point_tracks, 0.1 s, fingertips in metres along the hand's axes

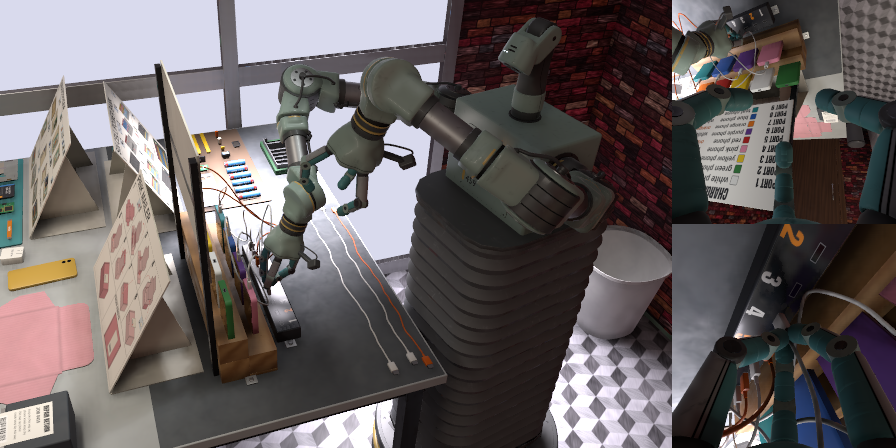R -153 131 1592, -36 81 47, -88 -12 -46, 0, tips 0 -3 145, 10 7 148, -6 5 148. L -8 -51 1186, -38 67 64, 45 74 -51, 62, tips 0 39 141, 34 -19 141, -34 -20 141. Base. Camera 1116, 3 -81 -59
0: (285.9, 238.4, 1.536)
1: (273.0, 280.2, 1.596)
2: (265.0, 279.4, 1.587)
3 thumb: (0.000, -0.003, 0.145)
4 index: (0.010, 0.007, 0.148)
5 middle: (-0.006, 0.005, 0.148)
10: (358.6, 141.5, 1.109)
11: (341.3, 210.5, 1.165)
12: (320.3, 176.6, 1.206)
13 thumb: (0.000, 0.039, 0.141)
14 index: (0.034, -0.019, 0.141)
15 middle: (-0.034, -0.020, 0.141)
base: (0.000, 0.000, 0.000)

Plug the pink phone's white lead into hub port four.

0: (286.1, 241.2, 1.542)
1: (274.1, 282.7, 1.603)
2: (266.1, 282.1, 1.594)
3 thumb: (0.000, 0.000, 0.143)
4 index: (-0.001, -0.001, 0.141)
5 middle: (0.004, -0.002, 0.141)
10: (358.5, 143.2, 1.111)
11: (340.1, 210.0, 1.170)
12: (321.7, 179.7, 1.207)
13 thumb: (0.000, 0.035, 0.137)
14 index: (0.026, -0.015, 0.133)
15 middle: (-0.026, -0.016, 0.133)
